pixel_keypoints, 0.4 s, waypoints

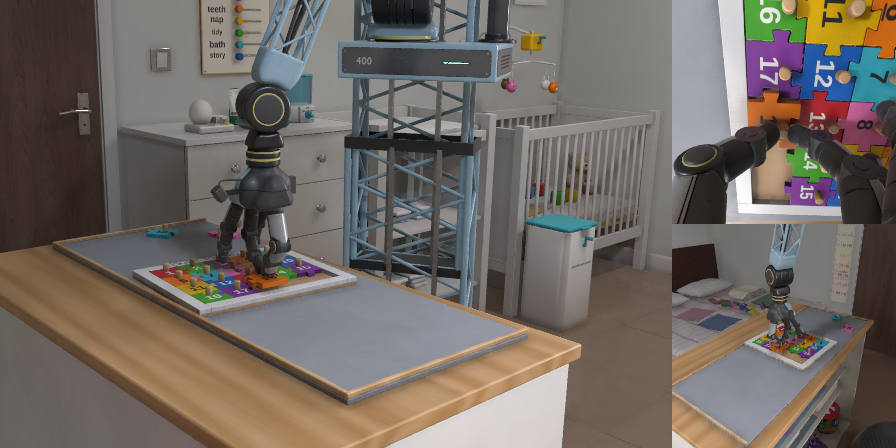R -128 69 1481, -1 97 24, -60 -20 78, 6, tips 0 -16 176, 30 95 176, 0 13 178, -30 95 176. Base. Camera 480, 1 -97 -24

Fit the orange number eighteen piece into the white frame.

R427466501431566503425562499t500506498i500500500m500488495r500500500 B500500500
